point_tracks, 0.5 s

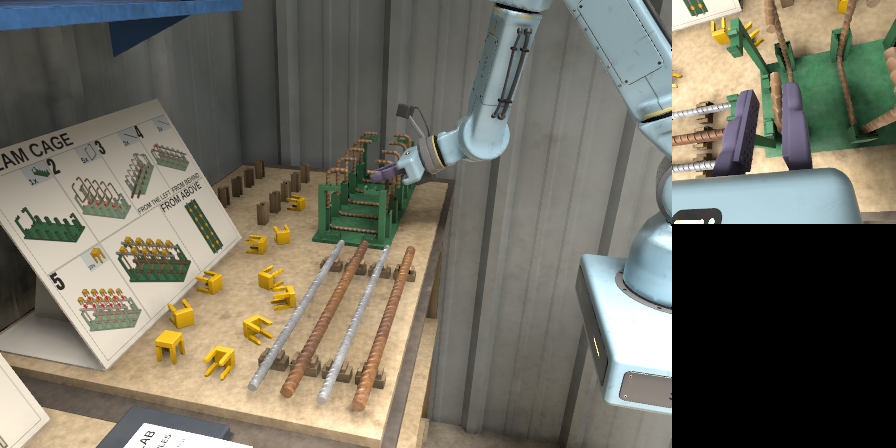R 83 -95 1052, -88 30 38, 27 -36 90, 21. Base. Camera 468, 0 -92 -39
0: (439.3, 150.4, 1.006)
1: (376.9, 175.6, 1.034)
2: (381.1, 169.7, 1.070)
base: (0.000, 0.000, 0.000)

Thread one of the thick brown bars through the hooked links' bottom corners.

0: (439.5, 149.8, 1.010)
1: (377.3, 174.9, 1.037)
2: (381.5, 169.0, 1.074)
